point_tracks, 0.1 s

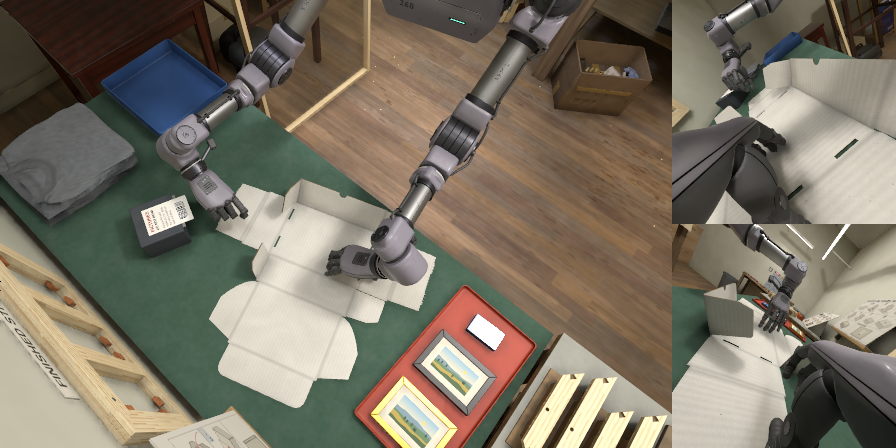R -270 -27 1114, 17 61 77, 70 48 -53, 33, tips 15 13 111, 24 79 112, 5 44 74, -11 40 66, -27 37 60. L 50 113 1091, -6 44 90, 89 43 -15, 96, tips 16 8 123, 26 -106 124, 5 -107 125, -16 -106 122, -40 -102 103. Base. Camera 1047, 3 -43 -90
0: (214.7, 181.2, 1.022)
1: (226.8, 208.0, 1.128)
2: (238.2, 217.4, 1.100)
3: (0.015, 0.013, 0.111)
4: (0.024, 0.079, 0.112)
5: (0.005, 0.044, 0.074)
6: (-0.011, 0.040, 0.066)
7: (-0.027, 0.037, 0.060)
10: (359.6, 249.1, 0.983)
11: (375.0, 276.9, 1.082)
12: (334.6, 256.8, 1.100)
13: (0.016, 0.008, 0.123)
14: (0.026, -0.106, 0.124)
15: (0.005, -0.107, 0.125)
16: (-0.016, -0.106, 0.122)
17: (-0.040, -0.102, 0.103)
base: (0.000, 0.000, 0.000)

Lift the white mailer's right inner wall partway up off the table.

0: (215.8, 173.9, 1.050)
1: (226.3, 198.2, 1.161)
2: (239.2, 206.8, 1.137)
3: (0.015, 0.013, 0.110)
4: (0.024, 0.078, 0.112)
7: (-0.027, 0.038, 0.060)
10: (359.3, 248.9, 0.997)
11: (376.4, 276.2, 1.094)
12: (336.6, 257.1, 1.115)
14: (0.026, -0.105, 0.124)
15: (0.005, -0.099, 0.128)
